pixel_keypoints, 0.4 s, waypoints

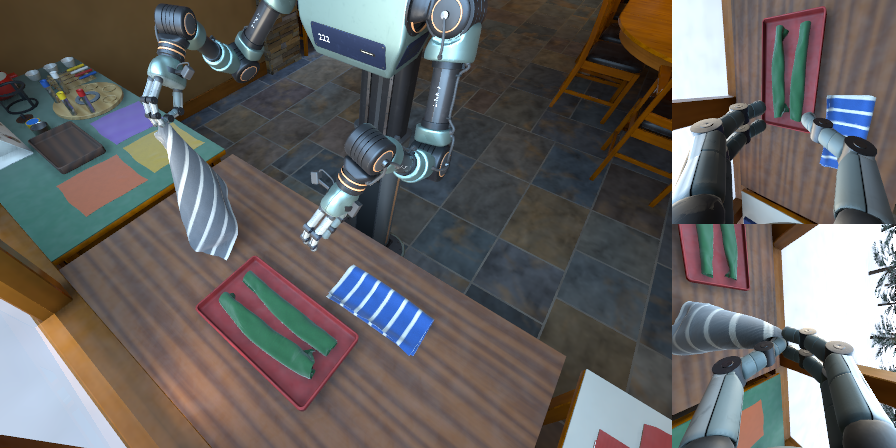R -422 -247 803, -19 98 7, -43 -2 -90, 0, tips 0 -6 143, 12 6 145, -12 5 145. L -37 29 734, -42 70 58, 57 -30 77, 39, tips 0 28 146, 12 -28 147, -12 -28 147. Base. Camera 1724, 0 -62 -78

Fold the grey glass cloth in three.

R330260483326338484319334483t500516491i500488494m500488494 L506449479491504486473519479t500500500i500500500m500500500 B500500500
